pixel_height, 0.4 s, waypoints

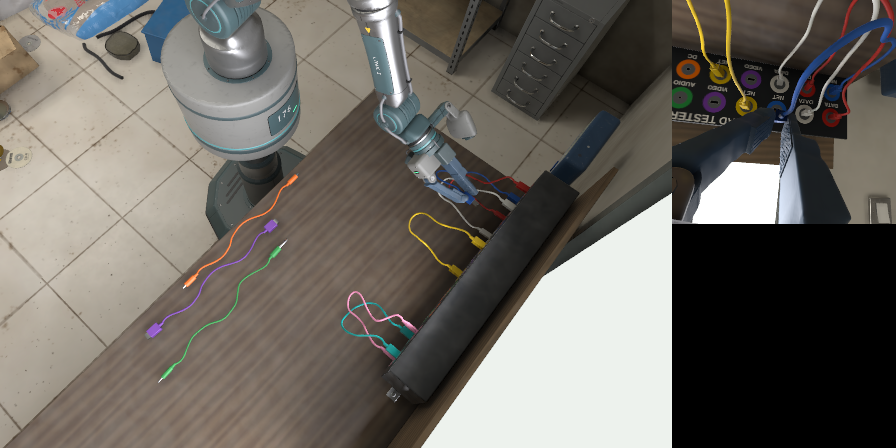R 311 923 463, 70 51 -50, 65 -14 75, 13. Base. Camera 1067, 1 92 38, 100 -1 0

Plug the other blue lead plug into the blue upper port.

R483209118499494498487 B500501500
